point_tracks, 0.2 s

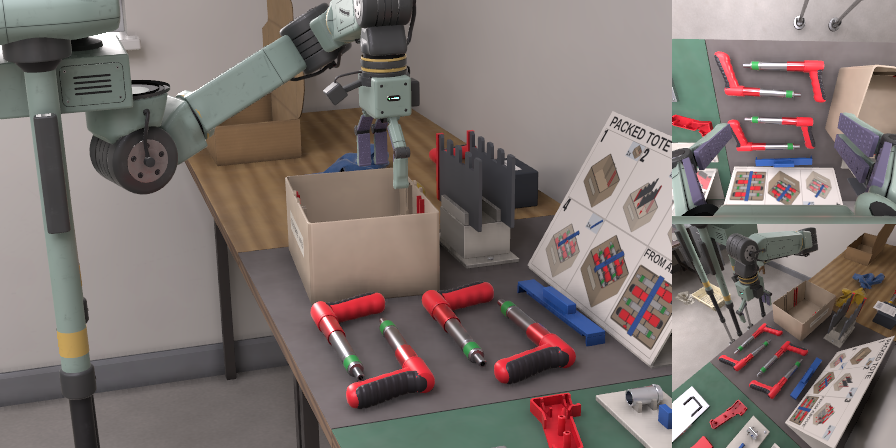R 72 -68 1581, 4 95 32, -26 -30 92, 120. Base. Camera 695, -4 -95 -32
0: (383.9, 91.9, 1.543)
1: (401.3, 188.1, 1.517)
2: (371.3, 162.8, 1.645)
base: (0.000, 0.000, 0.000)

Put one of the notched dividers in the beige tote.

0: (386.7, 82.6, 1.553)
1: (405.2, 176.5, 1.534)
2: (372.9, 155.0, 1.648)
